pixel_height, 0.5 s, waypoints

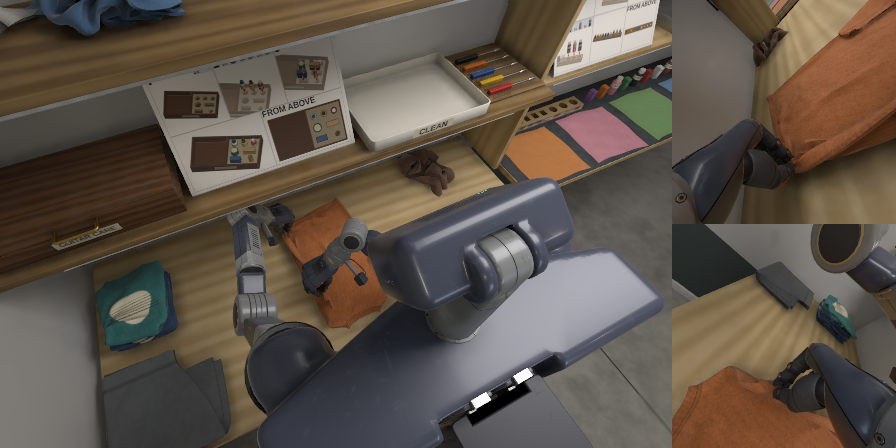R -62 978 411, 1 100 0, -91 0 -42, 0, tips 16 38 125, 22 52 126, 8 50 127, -13 47 122, -28 49 109. L -188 1024 649, -8 99 9, -78 0 -63, 0, tips 15 -37 125, 22 -51 126, 5 -51 126, -12 -47 121, -28 -49 110. Base. Camera 1063, -1 84 55, 100 1 0

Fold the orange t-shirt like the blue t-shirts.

R334284070500500499500t504540478i496476488m497487493r500501500l500500500 L288228036500500500500t505459478i496524488m500512493r500500500l500500500 B500500500
